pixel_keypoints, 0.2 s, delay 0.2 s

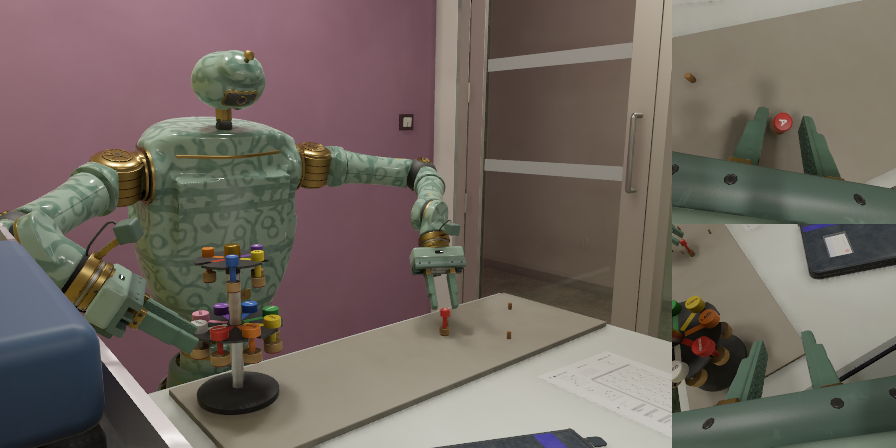R -192 143 722, 78 54 33, 28 17 -94, 36. L 229 166 1190, 7 88 -46, -99 3 -10, 33. Base. Camera 458, -1 -98 -18

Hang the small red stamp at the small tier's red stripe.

R265594500 L599545496595623495620622495 B500500500
